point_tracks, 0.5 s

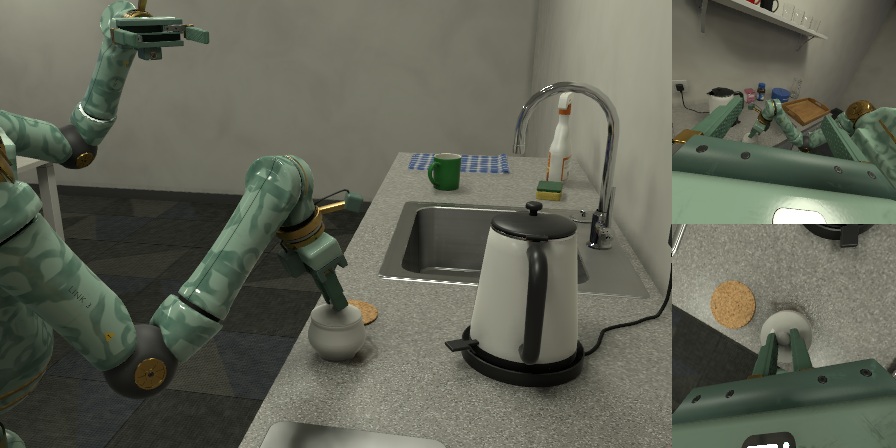R -2 112 976, 36 80 49, 49 28 -82, 18. L -272 -303 1054, 58 32 -75, -82 20 -54, 110. Camera 513, -1 -95 -32
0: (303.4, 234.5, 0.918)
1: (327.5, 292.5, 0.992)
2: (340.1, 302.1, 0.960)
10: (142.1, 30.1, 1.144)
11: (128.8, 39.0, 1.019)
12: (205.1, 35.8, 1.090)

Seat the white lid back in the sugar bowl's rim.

0: (303.5, 234.9, 0.918)
1: (325.2, 290.9, 0.999)
2: (342.9, 304.4, 0.954)
10: (142.1, 30.1, 1.144)
11: (128.7, 39.1, 1.019)
12: (205.1, 35.8, 1.090)
